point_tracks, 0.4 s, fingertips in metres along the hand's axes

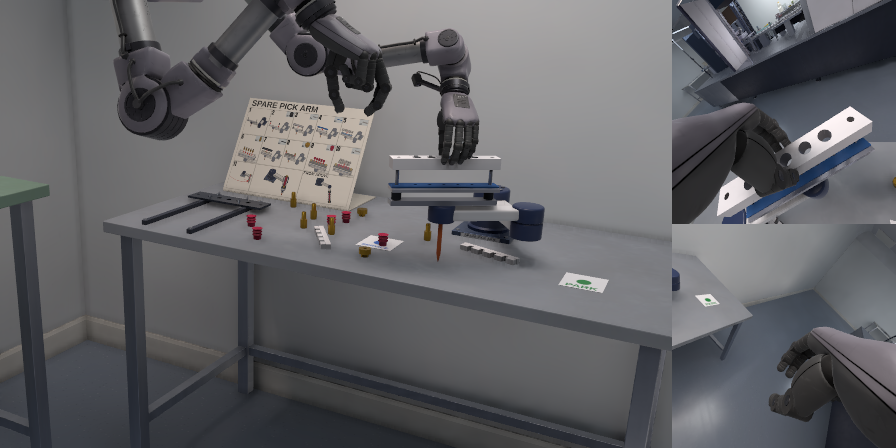R 29 -184 1185, -3 96 28, 98 9 -20, 32, tips 15 23 124, 23 71 125, 5 71 125, -11 40 66, -27 37 59. L 236 -147 1656, -13 96 26, -13 -28 95, 30, tips 15 -24 124, 22 -69 126, 5 -69 125, -13 -69 122, -32 -64 110. Base. Camera 564, 3 -96 -28
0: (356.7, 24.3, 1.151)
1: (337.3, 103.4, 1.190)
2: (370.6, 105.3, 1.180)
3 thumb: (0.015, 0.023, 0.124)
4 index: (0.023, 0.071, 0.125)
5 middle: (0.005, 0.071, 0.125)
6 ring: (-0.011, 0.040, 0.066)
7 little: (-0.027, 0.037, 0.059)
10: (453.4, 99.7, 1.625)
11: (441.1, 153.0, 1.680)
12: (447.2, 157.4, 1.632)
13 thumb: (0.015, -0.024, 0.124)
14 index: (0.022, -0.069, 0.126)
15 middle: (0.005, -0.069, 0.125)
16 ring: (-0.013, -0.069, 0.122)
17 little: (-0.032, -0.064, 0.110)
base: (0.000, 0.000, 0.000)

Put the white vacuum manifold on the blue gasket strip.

0: (356.8, 24.2, 1.151)
1: (337.5, 103.3, 1.190)
2: (370.7, 105.2, 1.180)
4 index: (0.023, 0.070, 0.125)
6 ring: (-0.012, 0.040, 0.065)
7 little: (-0.027, 0.038, 0.059)
10: (453.6, 101.2, 1.624)
11: (442.3, 155.1, 1.672)
12: (446.5, 158.2, 1.639)
13 thumb: (0.018, -0.054, 0.114)
14 index: (0.021, -0.051, 0.121)
15 middle: (0.005, -0.060, 0.123)
16 ring: (-0.013, -0.064, 0.121)
